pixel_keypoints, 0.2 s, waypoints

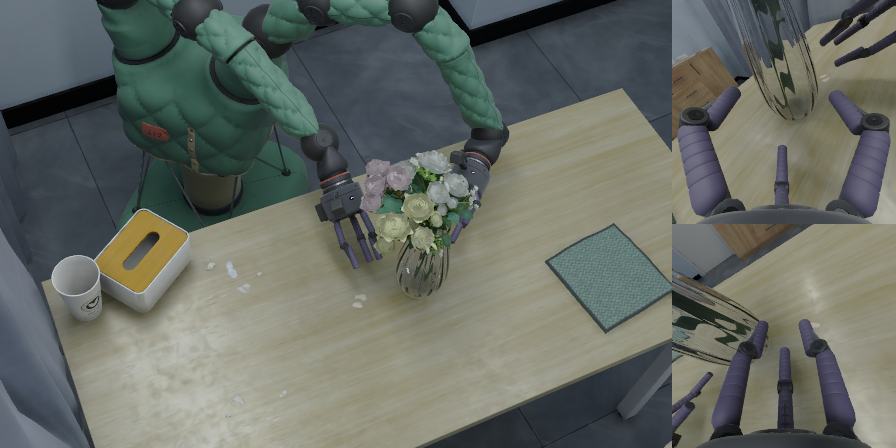R 61 66 1861, 38 93 0, -86 35 -37, 42. L 220 7 1912, -44 81 -39, -89 -46 5, 102. Camera 1681, 6 -54 -84

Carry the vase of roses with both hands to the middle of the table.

R489432504531504508491529501 L639404506590453506643494506
